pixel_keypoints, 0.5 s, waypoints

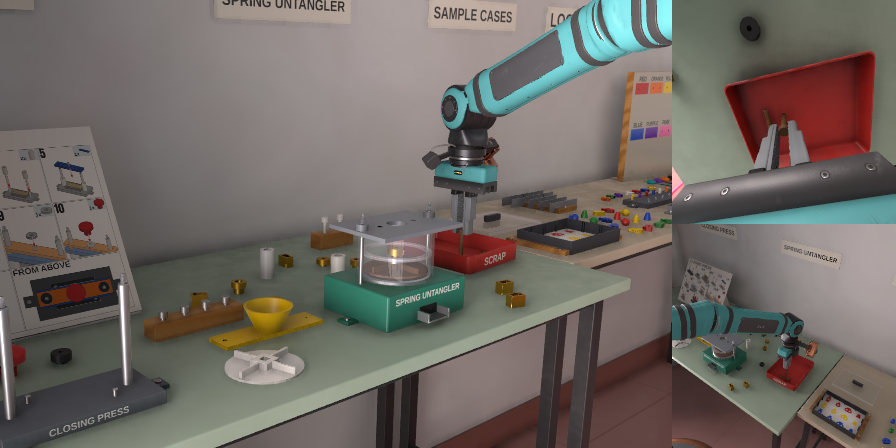R 239 6 1455, -2 97 22, -72 -17 67, 13. Camera 396, 2 -97 -23

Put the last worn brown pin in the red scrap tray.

R638419520641513521628509518
